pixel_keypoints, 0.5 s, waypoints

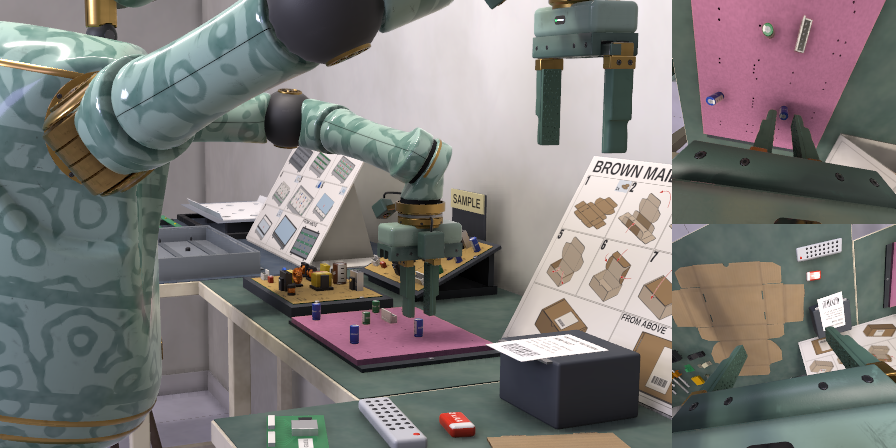R 229 -82 936, 0 99 14, -28 -14 95, 110. L 118 118 1415, 0 99 14, 93 -5 37, 22. Base. Camera 374, 0 -99 -14

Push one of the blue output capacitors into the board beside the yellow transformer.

R745173500 L582524502595647502568650502 B500500500
